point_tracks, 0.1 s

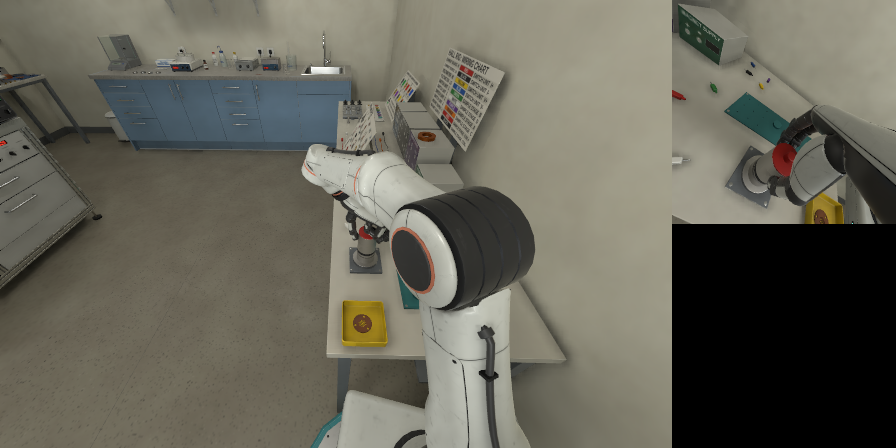R 101 36 774, 0 74 68, 100 2 -2, 52, tips 21 29 177, 33 102 178, 9 102 178, -15 61 79, -31 59 72. Camera 682, 0 -73 -68
0: (370.6, 204.5, 0.693)
1: (355.6, 234.1, 0.775)
2: (378.4, 234.6, 0.773)
3: (0.021, 0.029, 0.177)
4: (0.033, 0.102, 0.178)
5: (0.009, 0.102, 0.178)
6: (-0.015, 0.061, 0.079)
7: (-0.031, 0.059, 0.072)

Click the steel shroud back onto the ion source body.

0: (370.3, 205.6, 0.695)
1: (357.6, 235.0, 0.777)
2: (375.6, 235.4, 0.776)
3: (0.022, 0.054, 0.172)
4: (0.033, 0.089, 0.176)
5: (0.008, 0.090, 0.174)
6: (-0.015, 0.062, 0.079)
